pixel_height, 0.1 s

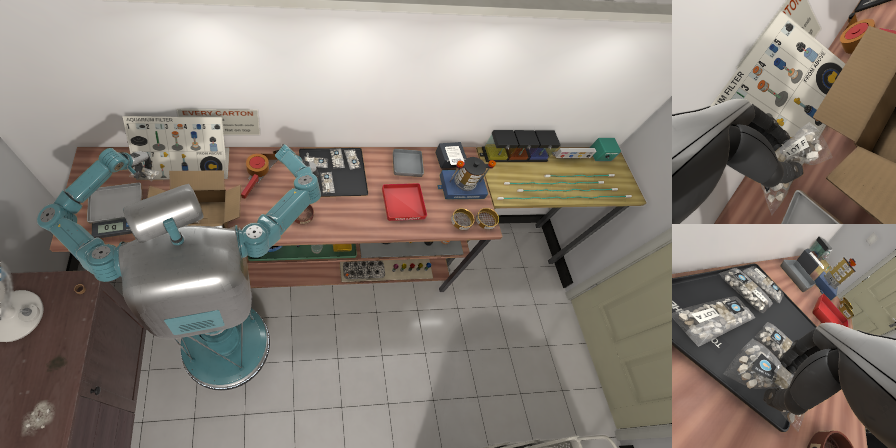R 24 1670 1187, 0 100 0, 99 0 12, 26, tips 15 24 124, 21 63 125, 4 65 125. L -653 1524 1066, 0 100 0, -30 0 -95, 19, tips 15 -27 125, 21 -60 125, 4 -62 126. Base. Camera 1734, 8 87 49, 100 -10 0

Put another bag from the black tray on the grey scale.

R297173084500485500485t501505499i500497499m500498500 L145170211500500500485t501491498i500505499m500503499
